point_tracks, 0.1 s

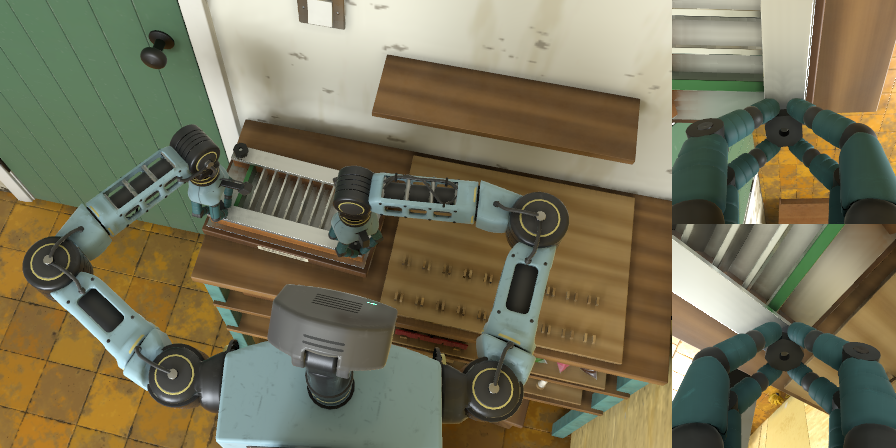R 38 38 1443, 3 42 90, 93 -35 13, 4, tips 19 -9 130, 19 11 130, -19 10 130, -19 -9 130. L -242 -37 1487, 3 43 90, -28 87 -40, 5, tips 19 10 130, 19 -11 130, -19 -10 130, -19 12 130. Base. Camera 1409, -3 -43 -90
0: (354.0, 215.8, 1.335)
1: (348.9, 244.3, 1.442)
2: (360.0, 240.0, 1.445)
3: (0.019, -0.009, 0.130)
4: (0.019, 0.011, 0.130)
5: (-0.019, 0.010, 0.130)
6: (-0.019, -0.009, 0.130)
10: (204.7, 176.2, 1.378)
11: (213.7, 210.1, 1.482)
12: (217.9, 199.6, 1.492)
13: (0.019, 0.010, 0.130)
14: (0.019, -0.011, 0.130)
15: (-0.019, -0.010, 0.130)
16: (-0.019, 0.012, 0.130)
base: (0.000, 0.000, 0.000)

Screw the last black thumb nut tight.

0: (353.8, 215.7, 1.334)
1: (344.6, 245.7, 1.440)
2: (364.1, 238.7, 1.445)
3: (0.018, -0.019, 0.131)
4: (0.019, 0.020, 0.131)
5: (-0.019, 0.019, 0.131)
6: (-0.019, -0.019, 0.131)
10: (204.6, 176.3, 1.378)
11: (213.0, 211.5, 1.481)
12: (218.6, 198.5, 1.493)
13: (0.019, 0.014, 0.130)
14: (0.019, -0.015, 0.130)
15: (-0.019, -0.014, 0.130)
16: (-0.019, 0.015, 0.130)
